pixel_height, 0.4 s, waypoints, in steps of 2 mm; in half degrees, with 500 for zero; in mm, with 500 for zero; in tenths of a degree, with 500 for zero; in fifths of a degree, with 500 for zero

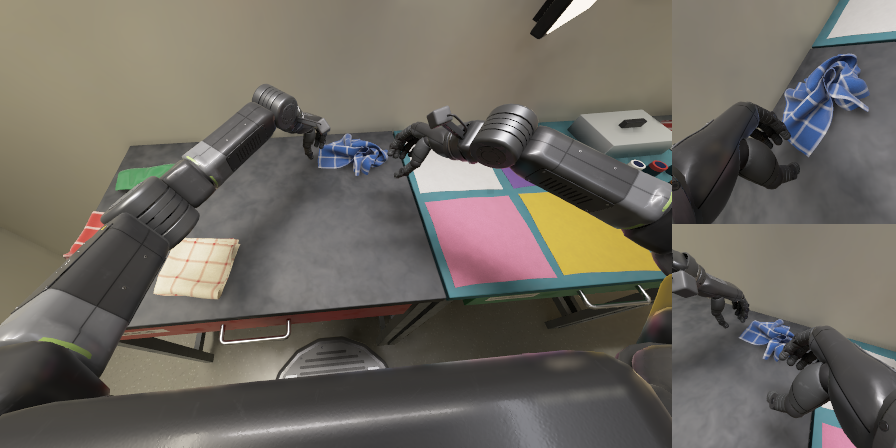R 137 402 427, -48 88 4, -6 -8 99, 46, tips 15 16 124, 21 78 125, 4 78 125, -13 78 122, -28 80 110. L -60 493 576, 2 100 4, -46 5 -89, 34, tips 15 -23 125, 21 -71 126, 4 -72 125, -12 -72 122, -28 -74 109. Base. Head -5 56. Camera 1412, 0 84 55, 100 0 0

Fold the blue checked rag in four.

R400167506497516523501t500500500i500500500m500500500r500500500l500500500 L323154436502511510501t500500500m500500500r500500500l500500500 B500500500 E501500
